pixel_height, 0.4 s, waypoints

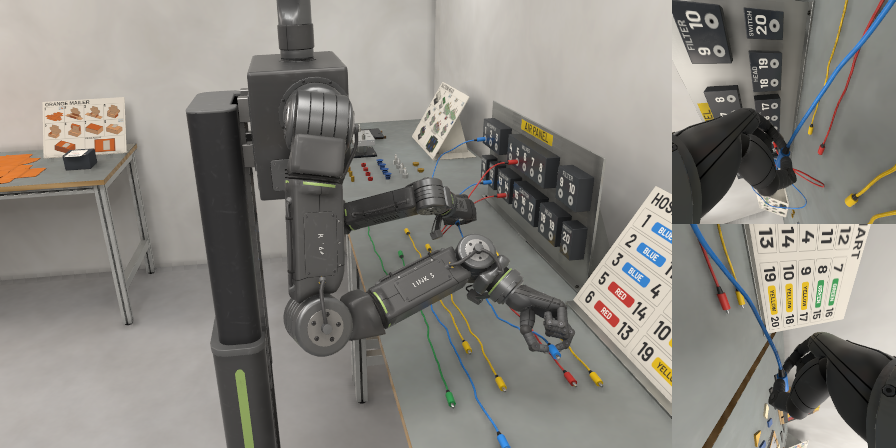R 331 567 785, 11 68 -73, 99 -7 8, 4, tips 16 26 90, 15 47 92, 6 38 52, -8 36 47, -18 35 43. L 281 566 1342, -3 68 73, -99 6 -10, 3, tips 12 -26 90, 15 -47 92, 6 -38 53, -8 -36 47, -18 -35 43. Base. Camera 687, -2 38 92, 100 5 0

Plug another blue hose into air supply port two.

R555353120500500500496t501506498i501495497m500500500r500500500l501499500 L457222122500500500497t501495499i502505497m500500501r500500500l500500500 B500504500
